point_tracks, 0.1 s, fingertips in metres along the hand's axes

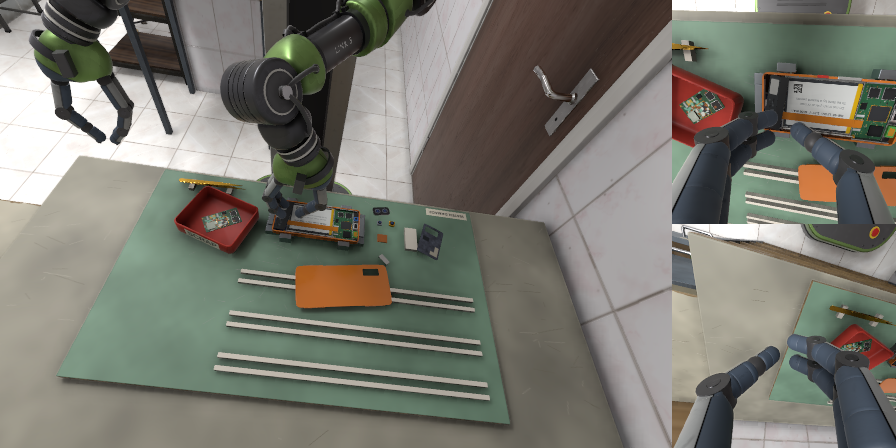R -384 -153 544, -5 75 66, 96 -15 25, 8, tips 0 -13 145, 12 12 147, -12 12 147. L -79 -27 584, -26 51 82, 96 24 15, 13, tips 0 15 146, 12 -15 147, -12 -16 146. Base. Camera 1388, 13 -56 -82
0: (71.5, 53.1, 0.465)
1: (96.4, 132.2, 0.540)
2: (115.2, 130.9, 0.547)
3 thumb: (0.000, -0.013, 0.145)
4 index: (0.012, 0.012, 0.147)
5 middle: (-0.012, 0.012, 0.147)
10: (302.9, 164.1, 0.486)
11: (300.2, 210.4, 0.586)
12: (282.1, 205.9, 0.581)
13 thumb: (0.000, 0.015, 0.146)
14 index: (0.012, -0.015, 0.147)
15 middle: (-0.012, -0.016, 0.146)
base: (0.000, 0.000, 0.000)

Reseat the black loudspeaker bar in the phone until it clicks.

0: (71.4, 53.1, 0.465)
1: (96.4, 132.2, 0.540)
2: (115.2, 130.9, 0.547)
5 middle: (-0.012, 0.012, 0.146)
10: (283.5, 154.6, 0.496)
11: (292.1, 204.1, 0.595)
12: (275.6, 201.2, 0.594)
13 thumb: (0.000, 0.014, 0.146)
14 index: (0.012, -0.014, 0.147)
15 middle: (-0.012, -0.014, 0.146)
